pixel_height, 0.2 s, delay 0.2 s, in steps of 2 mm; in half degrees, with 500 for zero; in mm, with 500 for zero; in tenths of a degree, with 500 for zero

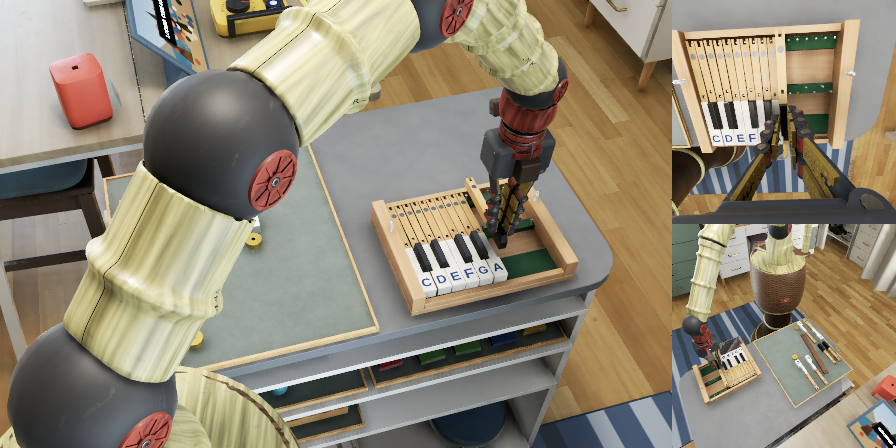R 263 937 841, -1 100 0, 96 1 27, 10. Base. Camera 1754, 0 75 66, 100 -1 0

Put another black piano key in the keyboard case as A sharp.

R498220406500500500490 B500500500
